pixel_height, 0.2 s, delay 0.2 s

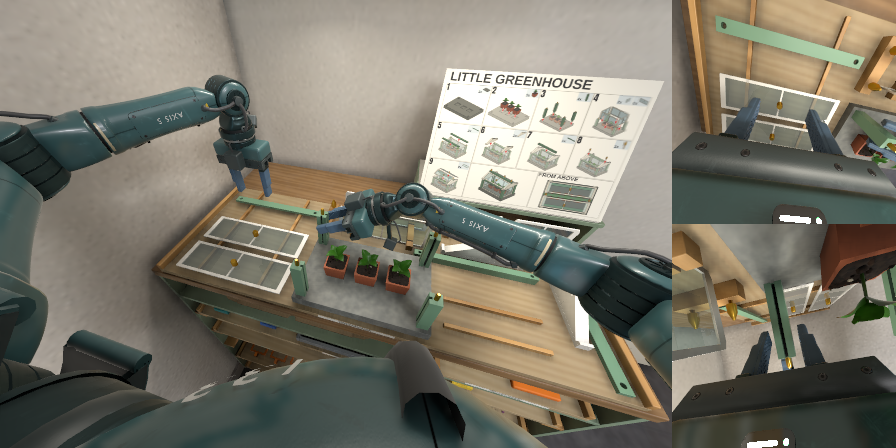R -24 383 400, -84 49 24, -28 0 -96, 37. L -203 343 479, 0 100 0, 96 0 -28, 64. Base. Camera 490, 0 70 72, 100 0 0

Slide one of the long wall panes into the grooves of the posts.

R325208148499500498500 L253187148 B500500500
